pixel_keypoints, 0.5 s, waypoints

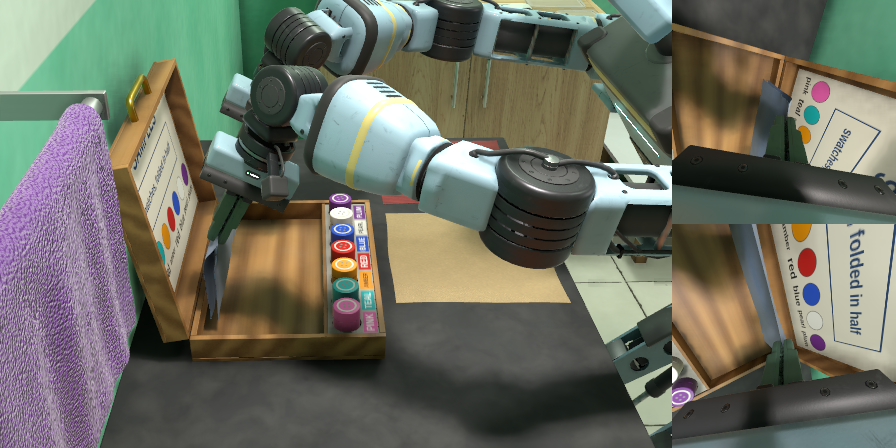R -149 -91 1148, -47 75 46, -88 -39 -26, 2. L -149 9 991, -46 76 46, -89 -37 -28, 2. Base. Camera 680, 0 -85 -53

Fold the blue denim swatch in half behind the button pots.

R442329512415432512400421511 L432422513383525512402536513 B500500500
